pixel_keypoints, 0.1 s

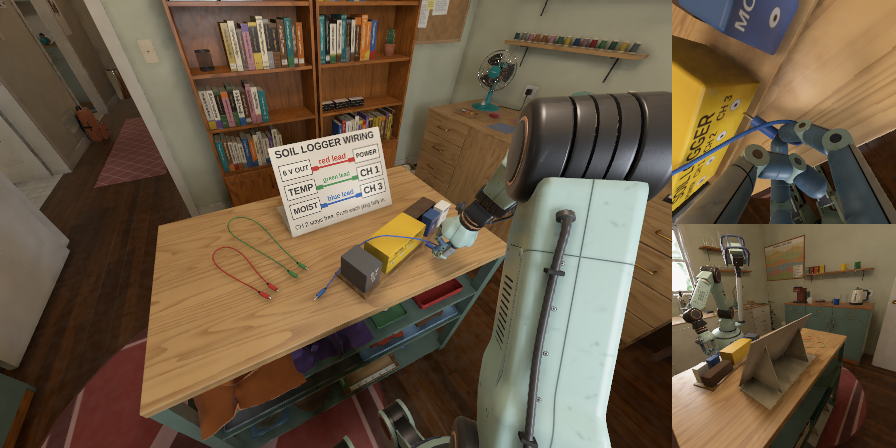R 306 79 761, -24 56 80, 66 70 -29, 14, tips 0 28 102, 8 -1 141, -8 -1 141. Base. Camera 1413, 0 -75 -66

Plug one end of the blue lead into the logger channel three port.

R622504502592528505602544501t500500500i481498489m518498489 B500500500
